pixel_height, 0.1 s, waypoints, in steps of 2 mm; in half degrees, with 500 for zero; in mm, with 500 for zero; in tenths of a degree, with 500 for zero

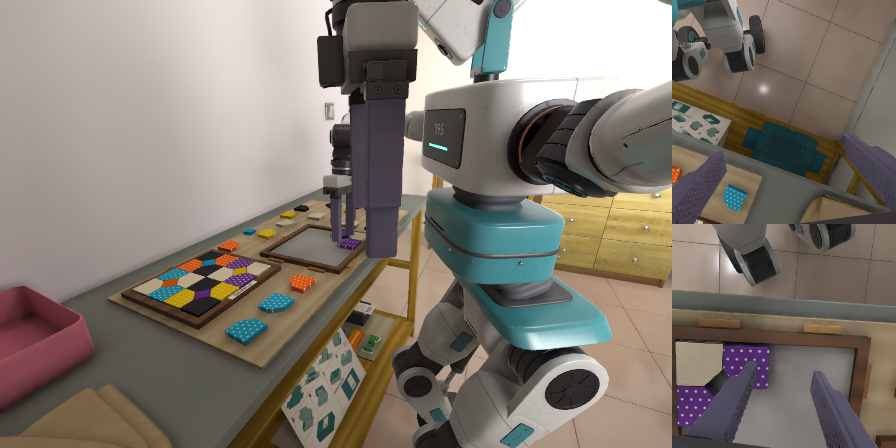R 9 312 767, -4 100 -7, -53 -8 -84, 60. L 31 99 292, 0 100 0, 3 0 -100, 128. Base. Camera 1180, -1 34 94, 100 4 0

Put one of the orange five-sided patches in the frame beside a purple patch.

R336235438499534502487 L368214541 B499500500
